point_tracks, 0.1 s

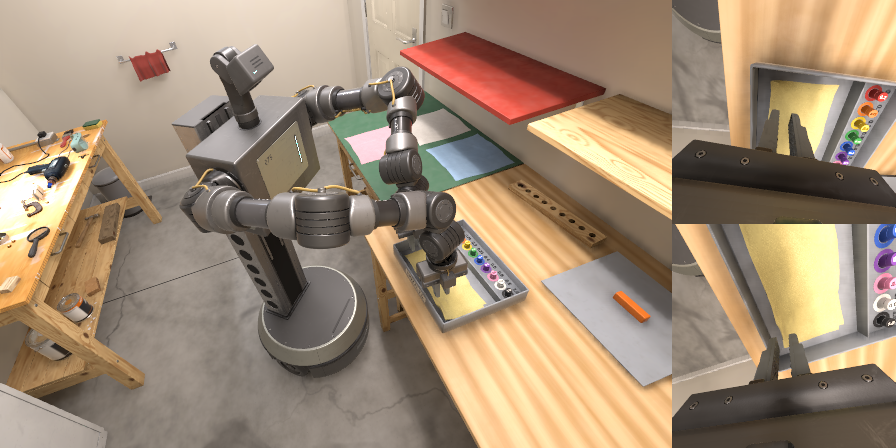R 275 173 877, 22 68 70, 95 -31 0, 15. L 238 61 998, 22 69 69, 95 -30 1, 15. Base. Camera 860, -16 -70 -70
0: (440.5, 261.8, 0.793)
1: (434.1, 291.5, 0.877)
2: (446.9, 287.4, 0.877)
10: (413.0, 215.1, 0.915)
11: (420.8, 241.8, 0.998)
12: (409.6, 245.4, 0.998)
base: (0.000, 0.000, 0.000)

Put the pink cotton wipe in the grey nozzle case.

0: (436.3, 253.9, 0.796)
1: (429.2, 284.0, 0.881)
2: (442.6, 281.5, 0.878)
10: (417.3, 206.8, 0.918)
11: (424.3, 235.1, 0.999)
12: (412.7, 237.4, 1.002)
base: (0.000, 0.000, -0.001)
